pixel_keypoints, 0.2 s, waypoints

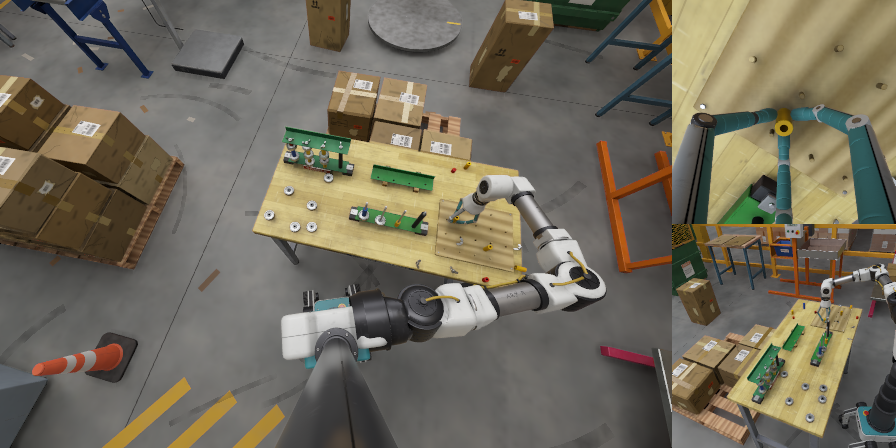R 535 -21 1087, 1 36 93, -13 93 -35, 18, tips 0 -16 199, 14 8 199, -13 7 199. Base. Camera 1044, -1 -36 -93

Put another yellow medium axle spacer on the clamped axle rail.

R631475499617488496617495502t500504500i496497500m504498500 B500501500
